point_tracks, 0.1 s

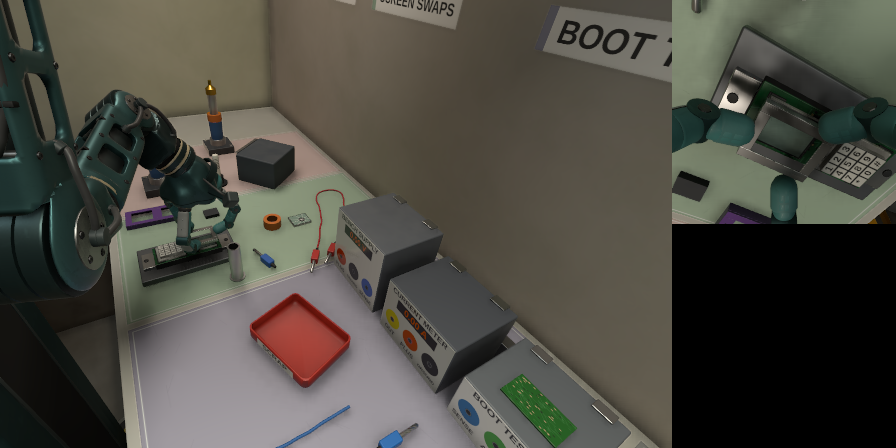R -251 23 645, -7 79 61, -87 25 -42, 46, tips 0 -29 137, 28 16 137, -28 16 137. Base. Camera 468, 7 -79 -61
0: (189.4, 180.2, 0.571)
1: (219.0, 230.9, 0.658)
2: (182.8, 240.2, 0.631)
3: (0.000, -0.029, 0.137)
4: (0.028, 0.016, 0.137)
5: (-0.028, 0.016, 0.137)
base: (0.000, 0.000, 0.000)

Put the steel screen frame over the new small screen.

0: (189.6, 183.5, 0.573)
1: (215.8, 234.1, 0.658)
2: (187.9, 241.5, 0.637)
4: (0.020, 0.012, 0.134)
5: (-0.020, 0.012, 0.133)
